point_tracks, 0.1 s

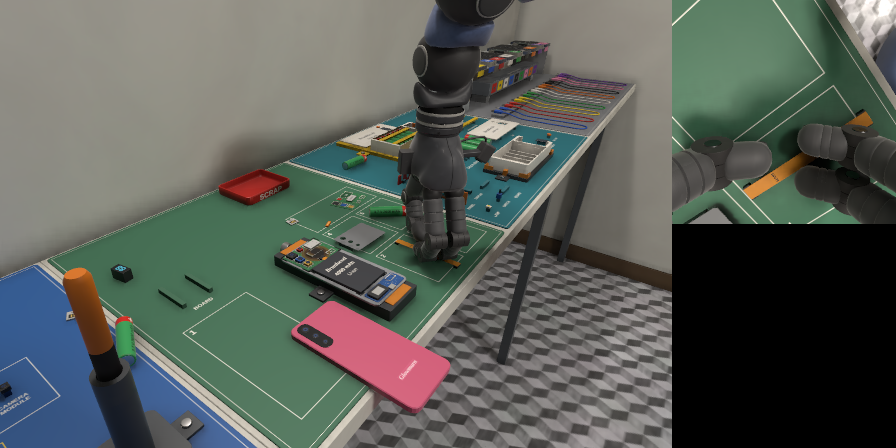R 132 33 648, 0 87 49, 19 48 -86, 15, tips 0 -20 158, 15 18 160, -15 18 160. Base. Camera 349, 1 -87 -49
0: (432.5, 170.3, 0.590)
1: (419.5, 239.2, 0.664)
2: (428.2, 251.6, 0.633)
3: (0.000, -0.020, 0.158)
4: (0.015, 0.018, 0.160)
5: (-0.015, 0.018, 0.160)
base: (0.000, 0.000, 0.000)

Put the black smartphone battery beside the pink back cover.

0: (431.0, 168.2, 0.592)
1: (417.2, 235.6, 0.670)
2: (428.0, 251.0, 0.632)
3: (0.000, -0.025, 0.158)
4: (0.015, 0.023, 0.160)
5: (-0.015, 0.023, 0.160)
